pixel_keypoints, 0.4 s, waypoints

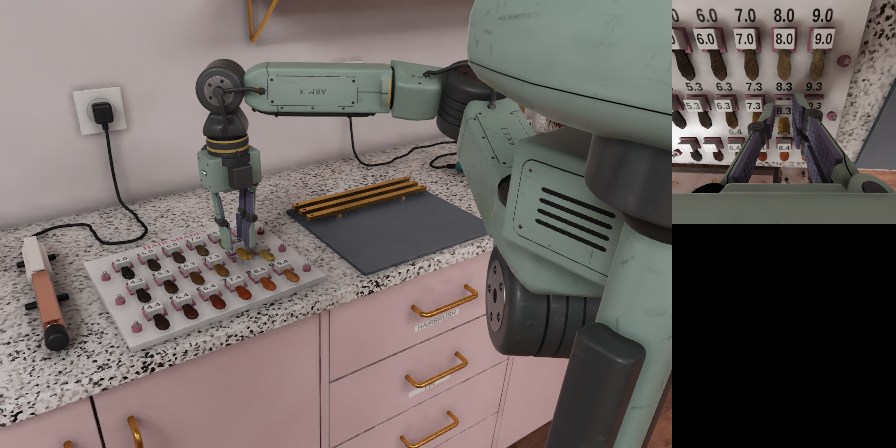R -165 19 895, 0 89 45, 82 -25 51, 21. Base. Camera 476, 1 -89 -45

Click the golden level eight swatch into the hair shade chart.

R396432511392535514410527508 B500500500
